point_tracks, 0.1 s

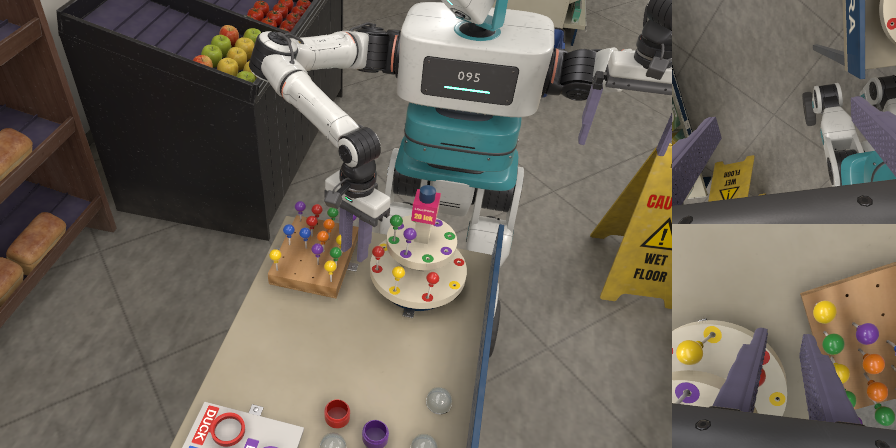R 38 53 1284, -1 74 67, -74 -46 49, 33. L 531 -153 1148, 0 73 68, -97 -17 18, 128. Base. Camera 1027, 0 -73 -68
0: (355.6, 204.9, 1.203)
1: (363.2, 254.8, 1.271)
2: (344.0, 242.6, 1.297)
10: (643.2, 83.6, 1.066)
11: (579.7, 134.9, 1.161)
12: (663.6, 146.7, 1.134)
base: (0.000, 0.000, 0.000)

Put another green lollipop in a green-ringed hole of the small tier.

0: (341.0, 198.6, 1.237)
1: (348.1, 248.4, 1.303)
2: (333.5, 234.3, 1.334)
10: (643.1, 83.5, 1.066)
11: (579.7, 134.9, 1.161)
12: (663.7, 146.6, 1.134)
